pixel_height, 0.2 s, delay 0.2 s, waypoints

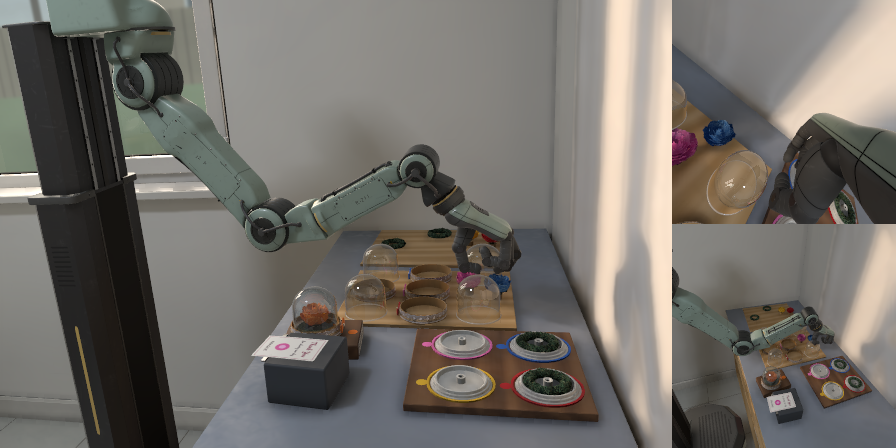R 268 435 1102, 1 100 0, 99 -1 -16, 10, tips 23 36 128, 23 77 131, 8 53 90, -13 49 79. Base. Camera 550, -2 27 96, 100 8 0

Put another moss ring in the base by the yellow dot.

R472268110501491501501t500500500i500500500m500500500r500500499 B500500500
